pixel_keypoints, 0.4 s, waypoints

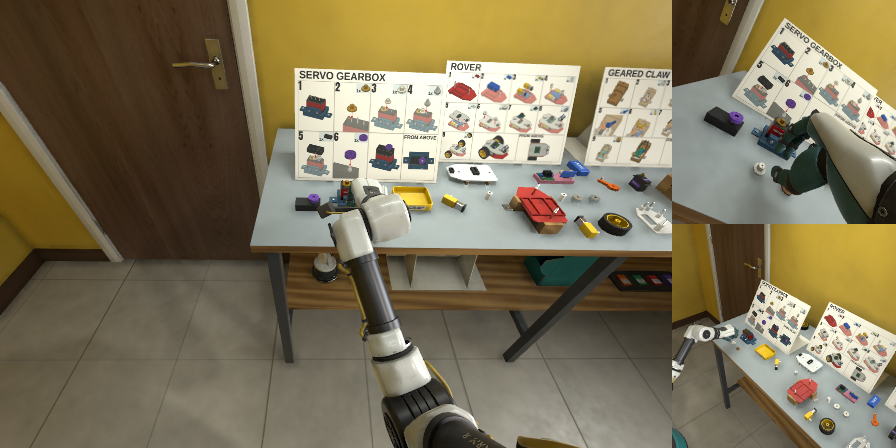R 43 -35 742, -15 37 92, 1 -92 38, 18, tips 15 30 124, 24 63 125, 6 63 125, -9 40 65, -22 40 59. Base. Head -22 38. Camera 1353, 4 -71 -70

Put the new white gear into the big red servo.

R515428563512490529511476535t500500500i500500500m500500500r500500500l500500499 B500500500
